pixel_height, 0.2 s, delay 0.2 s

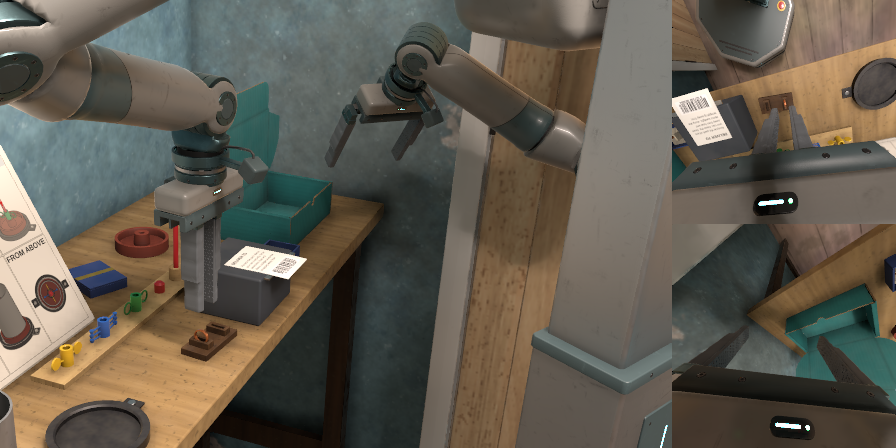R 80 424 1391, -26 83 50, -89 0 -46, 128. L -145 494 940, 1 100 0, -43 0 -90, 20. Base. Camera 575, 2 37 93, 100 -6 0

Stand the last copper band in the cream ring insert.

R364154150 L198303073500498500500 B500500500
